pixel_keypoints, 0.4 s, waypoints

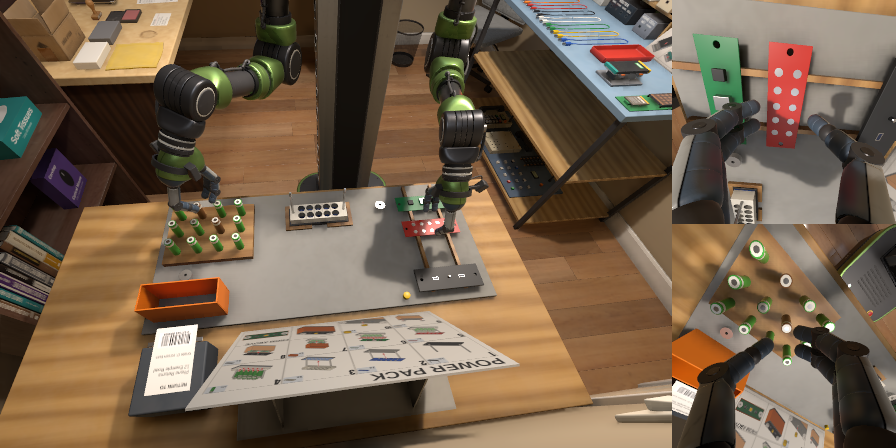R -298 -50 669, -2 55 84, 56 -69 46, 22, tips 0 -20 145, 12 19 146, -12 19 146. L 250 -14 766, -4 53 85, 12 85 -52, 52, tips 0 35 146, 12 -34 147, -12 -34 147. Base. Camera 688, 3 -55 -84

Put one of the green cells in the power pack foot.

R329432543342493536360475537t500500501i500501500m500501500 L615446500601507503593475498t500501500i500499500m500499500 B500500500
